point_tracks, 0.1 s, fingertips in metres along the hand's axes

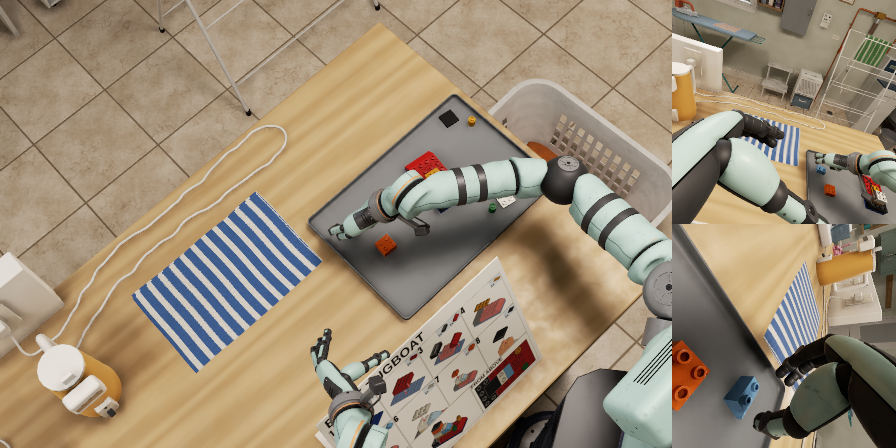R 31 0 1792, -16 -2 99, -87 48 -13, 40, tips 12 13 105, 18 66 105, 3 66 105. L 29 189 1376, 46 -48 74, 89 25 -39, 81, tips 13 10 103, 18 -89 104, 3 -90 105. Base. Camera 1701, -8 -39 -92
0: (361.9, 224.6, 1.673)
1: (363.2, 216.0, 1.796)
2: (337.4, 230.4, 1.788)
3 thumb: (0.012, 0.013, 0.105)
4 index: (0.018, 0.066, 0.105)
5 middle: (0.003, 0.066, 0.105)
10: (316.8, 393.1, 1.287)
11: (383.2, 354.9, 1.357)
12: (325.3, 335.0, 1.396)
13 thumb: (0.013, 0.010, 0.103)
14 index: (0.018, -0.089, 0.104)
15 middle: (0.003, -0.090, 0.105)
base: (0.000, 0.000, 0.000)

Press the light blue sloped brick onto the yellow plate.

0: (362.0, 224.3, 1.673)
1: (363.3, 215.8, 1.796)
2: (337.6, 230.1, 1.788)
3 thumb: (0.013, 0.012, 0.105)
4 index: (0.017, 0.066, 0.105)
15 middle: (0.003, -0.089, 0.105)
